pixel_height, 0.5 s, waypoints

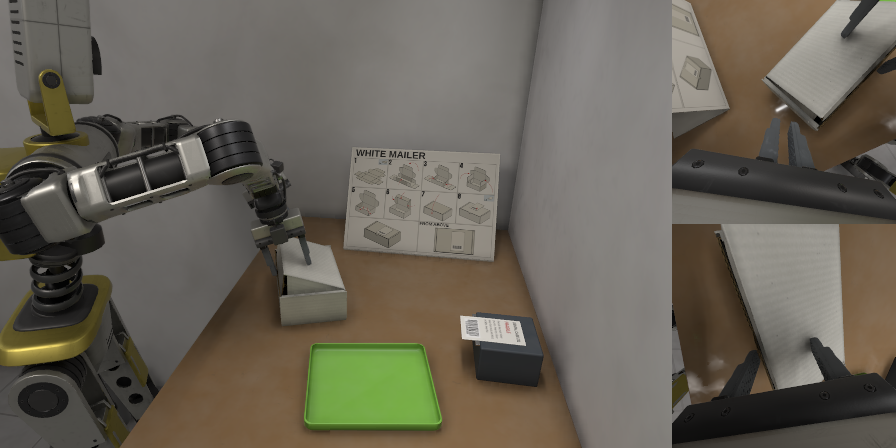R -107 533 969, 24 97 4, 96 -25 15, 71. L -132 503 1143, 49 85 -18, -72 28 -64, 13. Base. Camera 641, 0 41 91, 100 1 0

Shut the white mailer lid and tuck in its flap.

R286270092495500532503 L297215148530545543500
